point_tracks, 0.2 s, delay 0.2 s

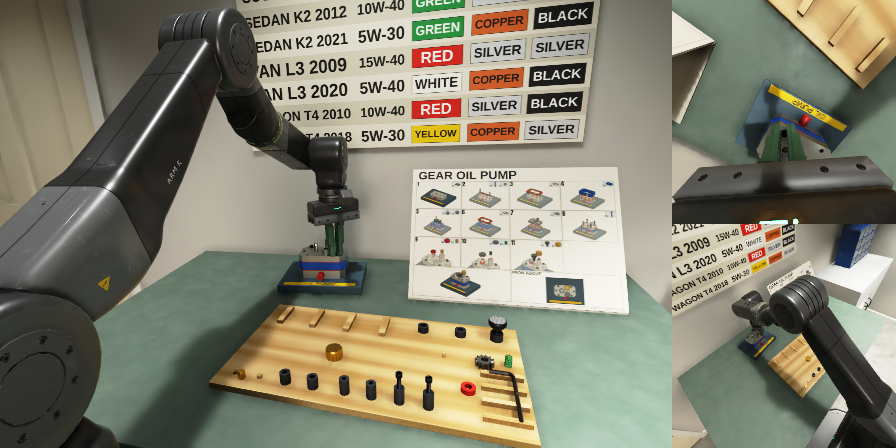R -1 61 913, 5 96 28, -91 16 -39, 8. Base. Camera 410, -5 -96 -28
0: (331.7, 199.2, 0.880)
1: (340.0, 247.9, 0.919)
2: (329.0, 250.2, 0.908)
base: (0.000, 0.000, 0.000)

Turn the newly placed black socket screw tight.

0: (331.9, 199.4, 0.880)
1: (343.0, 247.4, 0.922)
2: (326.2, 250.9, 0.905)
